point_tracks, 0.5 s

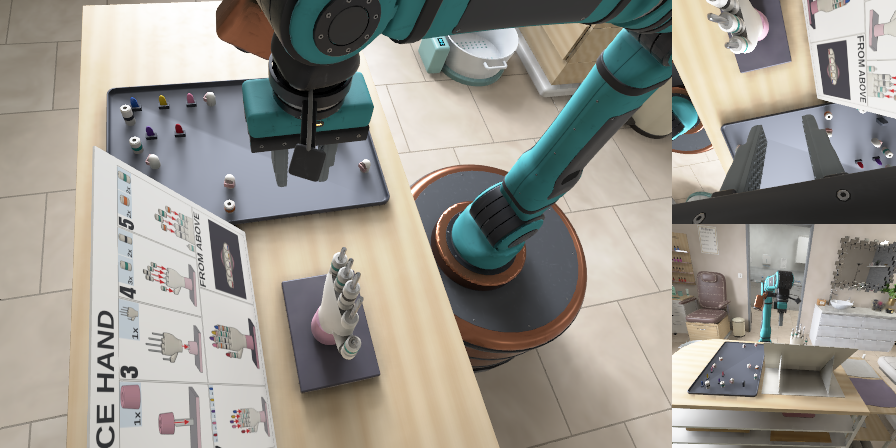R -38 -59 499, -12 47 88, -97 15 -21, 35. Camera 692, 12 -46 -88
0: (307.9, 92.1, 0.394)
1: (324.9, 167.3, 0.505)
2: (276.1, 173.3, 0.493)

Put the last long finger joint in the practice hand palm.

0: (217.7, 55.7, 0.469)
1: (249.3, 127.6, 0.581)
2: (205.5, 131.9, 0.569)
